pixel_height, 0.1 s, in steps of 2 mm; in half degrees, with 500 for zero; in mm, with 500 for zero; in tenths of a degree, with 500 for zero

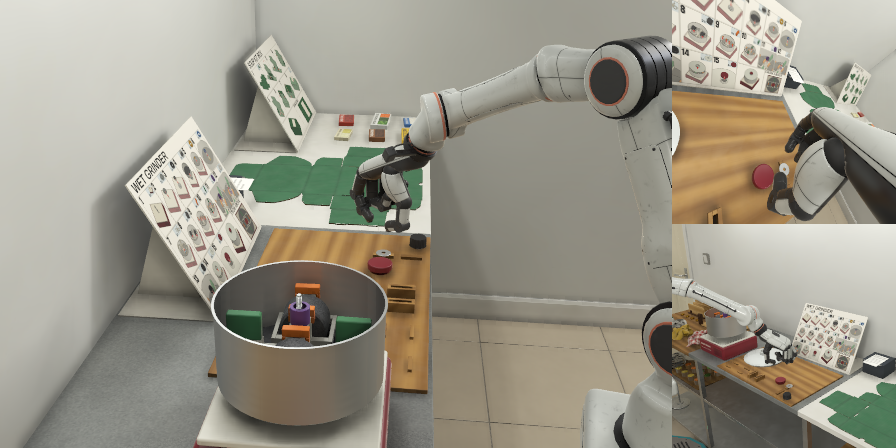R 96 654 1443, 0 100 -2, -62 2 78, 24, tips 24 35 155, 24 99 156, 9 62 105, -14 57 94, -31 56 85. Base. Camera 1541, 0 41 91, 100 -1 0

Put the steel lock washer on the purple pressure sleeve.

R382231428502506501501t500500500i501500500m500500500r500500500l501500499 B500500500
